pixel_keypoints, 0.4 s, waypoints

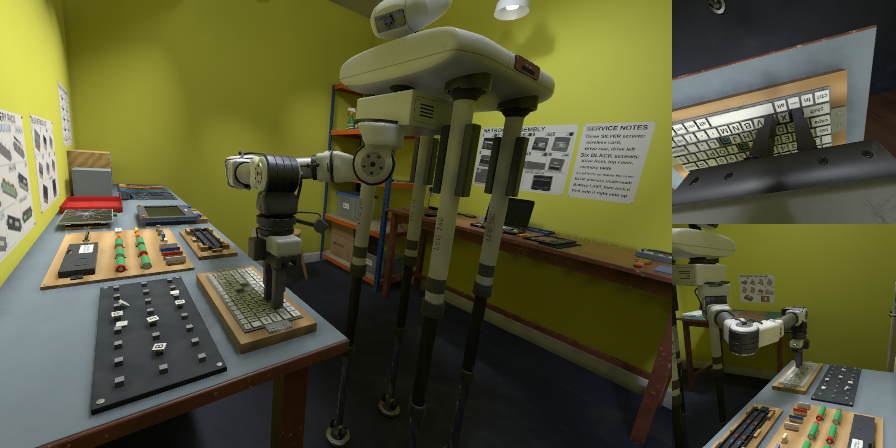R -116 134 564, -7 98 17, 58 18 -79, 24. Base. Camera 284, 8 -98 -21

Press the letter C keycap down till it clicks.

R438510499432600494440611502
